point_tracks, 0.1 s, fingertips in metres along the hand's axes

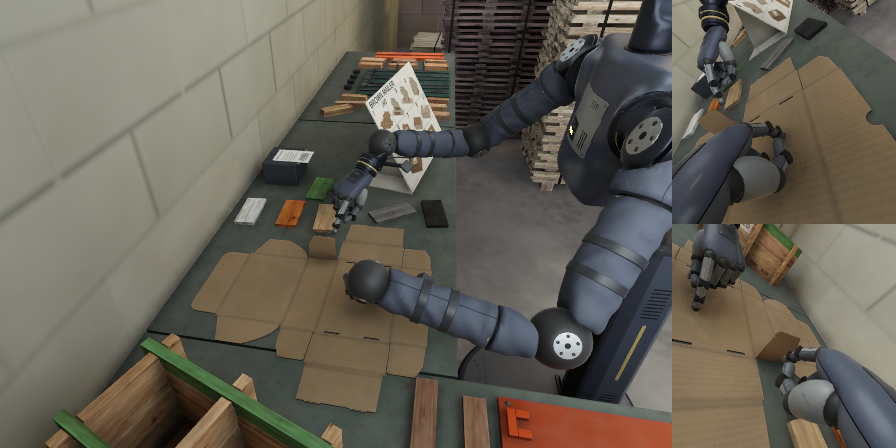R 31 -3 1150, -13 90 43, -70 22 -68, 0, tips 33 78 95, 29 109 122, 6 40 64, -10 38 59, -22 37 55. L 75 180 958, 4 77 63, 1 63 -77, 0, tips 32 -78 94, 29 -110 121, 5 -40 64, -10 -38 59, -22 -38 54. Base. Camera 1528, -4 -82 -58
0: (353.9, 178.2, 1.099)
1: (349.5, 221.2, 1.157)
2: (344.2, 222.9, 1.143)
3 thumb: (0.033, 0.078, 0.095)
4 index: (0.029, 0.109, 0.122)
5 middle: (0.006, 0.040, 0.064)
6 ring: (-0.010, 0.038, 0.059)
7 little: (-0.022, 0.037, 0.055)
10: (370.7, 267.4, 0.882)
11: (370.2, 310.8, 0.951)
12: (369.5, 303.6, 0.966)
13 thumb: (0.032, -0.078, 0.094)
14 index: (0.029, -0.110, 0.121)
15 middle: (0.005, -0.040, 0.064)
16 ring: (-0.010, -0.038, 0.059)
17 little: (-0.022, -0.038, 0.054)
base: (0.000, 0.000, 0.000)

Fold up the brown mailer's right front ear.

0: (369.5, 179.5, 1.104)
1: (365.5, 221.8, 1.164)
2: (360.7, 223.9, 1.150)
4 index: (0.029, 0.110, 0.122)
6 ring: (-0.009, 0.037, 0.059)
10: (371.1, 269.7, 0.890)
11: (370.7, 314.2, 0.954)
12: (370.0, 307.1, 0.970)
14 index: (0.029, -0.104, 0.123)
16 ring: (-0.009, -0.037, 0.059)
